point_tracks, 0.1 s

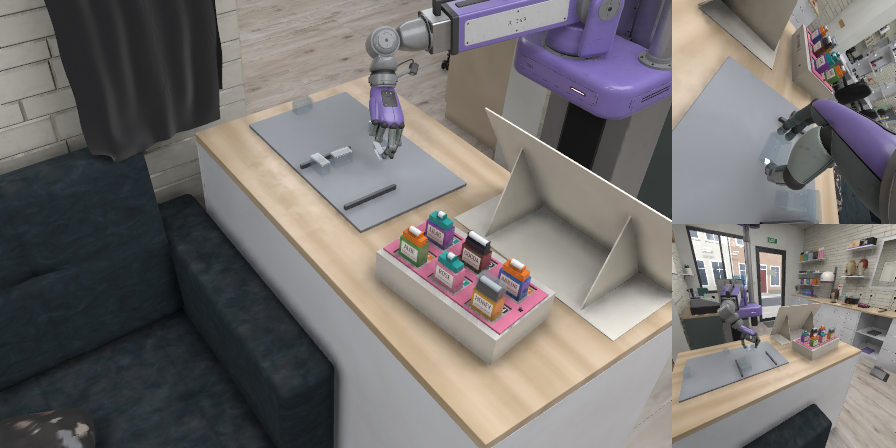R 112 -179 1617, -19 76 62, 29 65 -70, 45, tips 16 15 122, 24 75 123, 6 75 123, -8 28 67, -17 31 59. Base. Camera 1869, 1 -76 -65
0: (396.3, 99.9, 1.543)
1: (378.8, 137.2, 1.640)
2: (388.4, 153.4, 1.594)
3: (0.016, 0.015, 0.122)
4: (0.024, 0.075, 0.123)
5: (0.006, 0.075, 0.123)
6: (-0.008, 0.028, 0.067)
7: (-0.017, 0.031, 0.059)
base: (0.000, 0.000, 0.000)

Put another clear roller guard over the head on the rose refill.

0: (386.3, 103.2, 1.527)
1: (375.3, 141.7, 1.624)
2: (379.5, 154.8, 1.587)
3: (0.016, 0.024, 0.120)
4: (0.024, 0.071, 0.123)
5: (0.006, 0.071, 0.122)
6: (-0.008, 0.028, 0.065)
7: (-0.016, 0.031, 0.060)
